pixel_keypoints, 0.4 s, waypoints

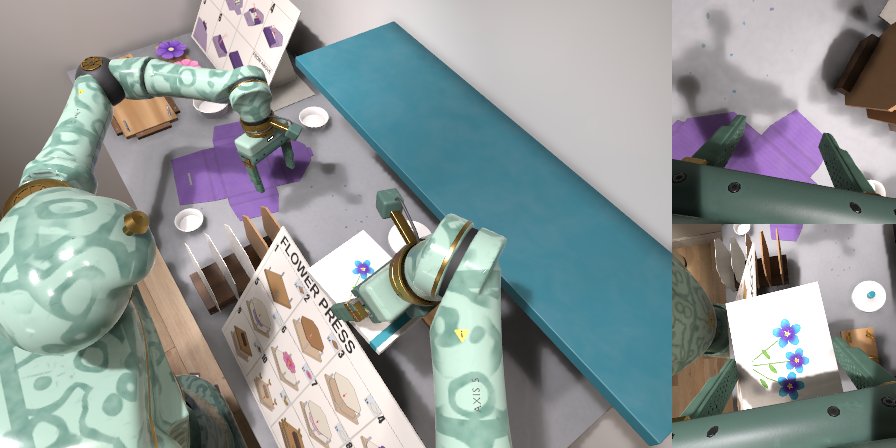R 49 83 605, -31 23 92, 76 -52 38, 104. L -135 -110 996, 14 68 72, -65 61 -45, 84. Base. Camera 870, 5 -55 -83

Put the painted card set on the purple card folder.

R577574500503629503565556497 L424358500 B475578458
